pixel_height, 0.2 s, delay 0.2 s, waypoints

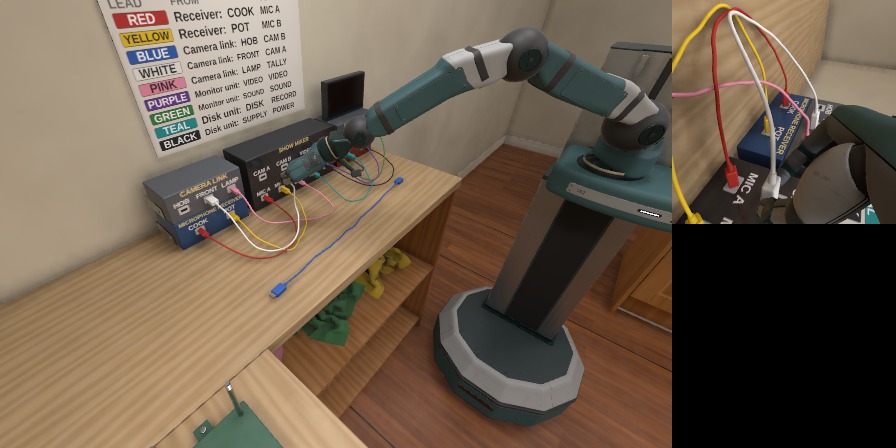R -132 429 744, -55 62 56, -70 2 -71, 8, tips 15 29 124, 16 60 125, 7 45 63. Base. Camera 540, 0 62 79, 100 0 0

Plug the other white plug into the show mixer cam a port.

R270179107500501500492t502511497i502490496m500500501 B499500500
